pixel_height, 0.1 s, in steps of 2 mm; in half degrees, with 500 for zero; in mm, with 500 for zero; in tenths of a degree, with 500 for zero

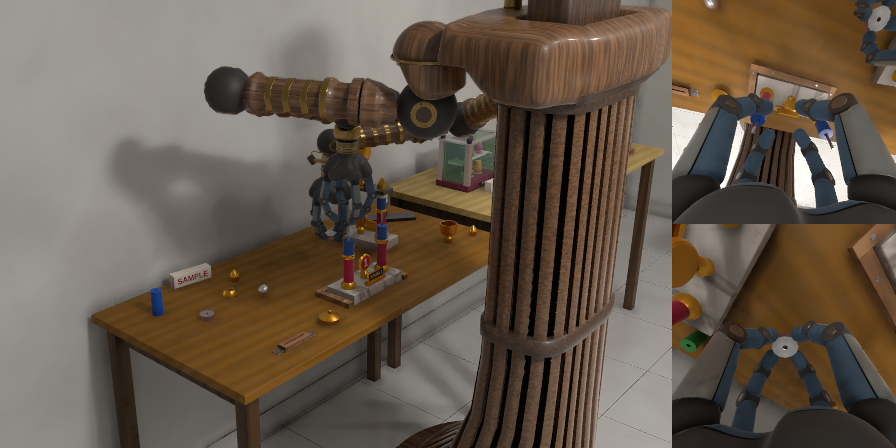R -23 913 2317, -1 100 0, -66 0 -75, 35, tips 0 -26 179, 28 0 179, 0 28 179, -26 0 179. L 27 773 2092, 0 100 -1, -33 1 95, 50, tips 0 35 179, 35 0 179, 0 -34 179, -35 0 179. Base. Camera 1713, 0 36 93, 100 1 0

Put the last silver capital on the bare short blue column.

R335223417500500499485t500502499i497500499m500495499r505500498 L329209477500485500501t500500500i500500500m500500500r500500500 B500500500
